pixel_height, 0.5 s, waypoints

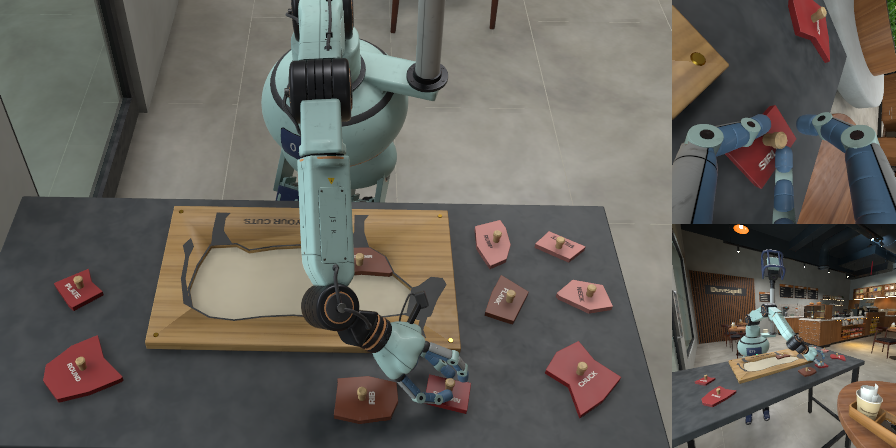R 192 1169 713, 80 58 -17, 11 -41 -91, 29, tips 0 -23 147, 19 11 146, -20 12 147. Base. Camera 1194, 0 74 67, 100 0 0

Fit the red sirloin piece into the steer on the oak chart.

R450380023500500500490t500505500i496498500m505497500
